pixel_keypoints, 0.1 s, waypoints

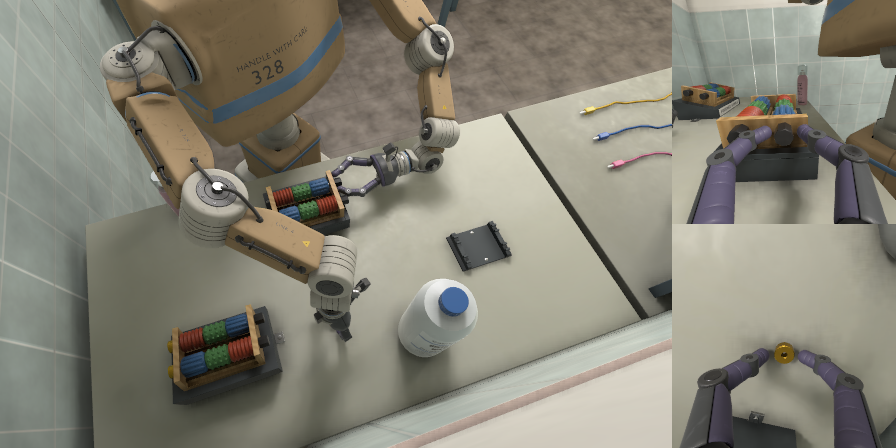R -5 216 856, 0 45 90, 56 74 -37, 33, tips 0 -25 146, 0 24 147. L 10 -107 954, -95 28 -14, -31 -85 43, 29, tips 0 23 146, 0 -22 147. Base. Camera 882, 0 -45 -90

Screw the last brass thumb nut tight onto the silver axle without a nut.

R496624503490626504504660501t500500501i500501500 L548416501501425498506444502t500497500i500504500 B500500500
